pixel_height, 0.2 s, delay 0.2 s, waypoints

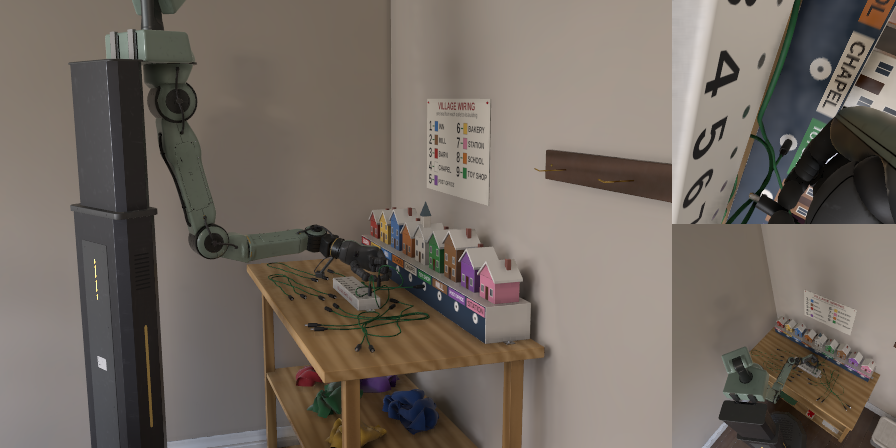R 124 534 2150, 40 31 -86, 90 7 43, 0, tips 24 41 129, 25 65 131, 8 54 76, -13 52 67. Base. Camera 613, 0 17 99, 100 2 0

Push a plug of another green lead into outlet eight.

R370275089500500500500t501509495i502492495m500500499r500500500 B500500500
